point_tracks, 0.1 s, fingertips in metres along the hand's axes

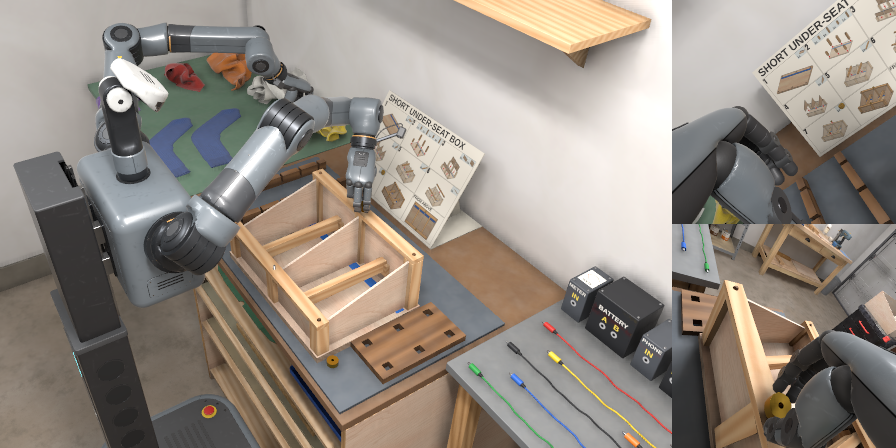R 71 -53 1639, -1 78 62, -19 61 -77, 25, tips 16 23 123, 25 65 124, 6 65 124, -14 43 56. L -101 -309 1862, 0 78 62, -83 34 -43, 54, tips 17 13 122, 24 -58 126, 6 -57 124, -12 -33 68. Base. Camera 1196, 1 -78 -62
0: (365.1, 161.2, 1.565)
1: (364.8, 196.6, 1.657)
2: (361.9, 207.2, 1.622)
3 thumb: (0.016, 0.023, 0.123)
4 index: (0.025, 0.065, 0.124)
5 middle: (0.006, 0.065, 0.124)
6 ring: (-0.014, 0.043, 0.056)
10: (297.8, 74.5, 1.787)
11: (287.9, 117.3, 1.846)
12: (310.4, 110.1, 1.878)
13 thumb: (0.017, 0.013, 0.122)
14 index: (0.024, -0.058, 0.126)
15 middle: (0.006, -0.057, 0.124)
16 ring: (-0.012, -0.033, 0.068)
base: (0.000, 0.000, 0.000)

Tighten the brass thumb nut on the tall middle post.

0: (365.2, 161.2, 1.565)
1: (365.3, 195.0, 1.662)
2: (361.6, 208.7, 1.617)
3 thumb: (0.017, 0.018, 0.123)
4 index: (0.026, 0.073, 0.124)
5 middle: (0.006, 0.075, 0.124)
6 ring: (-0.014, 0.042, 0.061)
14 index: (0.024, -0.057, 0.126)
15 middle: (0.006, -0.058, 0.124)
16 ring: (-0.013, -0.034, 0.068)
